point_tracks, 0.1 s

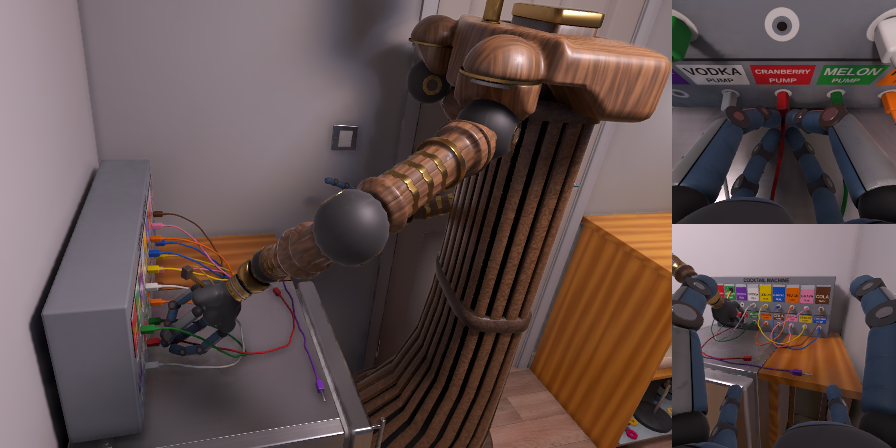R -1 -33 1509, -82 1 -57, -54 31 78, 195, tips 0 -110 179, 109 0 179, 0 109 179, -109 0 179. L -368 258 1079, -79 61 7, -58 -78 22, 17, tips 0 18 178, 17 -2 178, 0 -19 178, -15 0 178. Base. Camera 810, 10 -89 -45
0: (364.8, 212.6, 1.578)
1: (354.5, 200.7, 1.425)
2: (317.1, 223.0, 1.593)
3: (0.000, -0.110, 0.179)
4: (0.109, 0.000, 0.179)
5: (0.000, 0.109, 0.179)
6: (-0.109, 0.000, 0.179)
10: (212.2, 306.6, 1.070)
11: (166.5, 331.5, 1.083)
12: (174.9, 345.4, 1.075)
13: (0.000, 0.018, 0.178)
14: (0.017, -0.002, 0.178)
15: (0.000, -0.019, 0.178)
16: (-0.015, 0.000, 0.178)
base: (0.000, 0.000, 0.000)

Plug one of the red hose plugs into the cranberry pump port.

0: (365.3, 212.5, 1.578)
1: (355.1, 200.7, 1.425)
2: (317.6, 222.9, 1.593)
10: (218.4, 303.7, 1.072)
11: (170.7, 326.0, 1.085)
12: (183.3, 346.0, 1.074)
13: (0.000, 0.027, 0.179)
14: (0.027, 0.000, 0.179)
15: (0.000, -0.027, 0.179)
16: (-0.027, 0.000, 0.179)
